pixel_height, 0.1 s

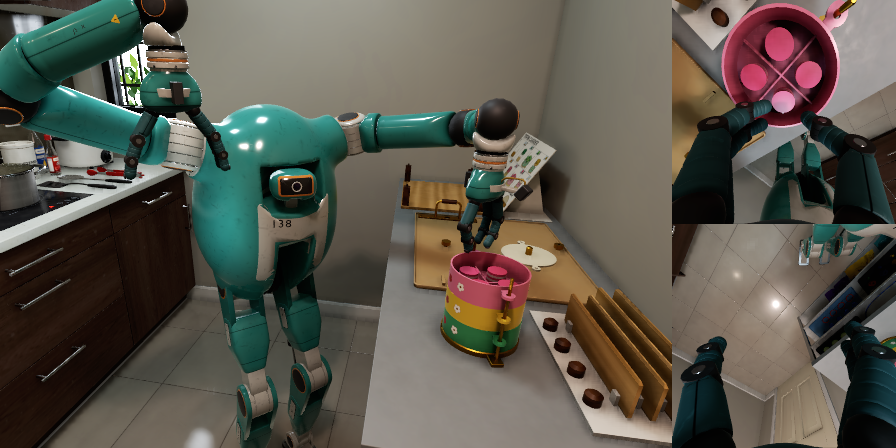R -256 162 672, 0 100 0, 83 0 56, 126, tips 0 -75 146, 12 74 147, -12 74 147. L 286 317 744, 0 100 0, -76 0 -65, 34, tips 0 27 145, 12 -22 147, -12 -26 146. Base. Camera 519, 1 36 93, 100 -3 0

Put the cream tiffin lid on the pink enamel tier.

R178164356 L478235211500500500499t500498499i500500500m500500500 B500500500
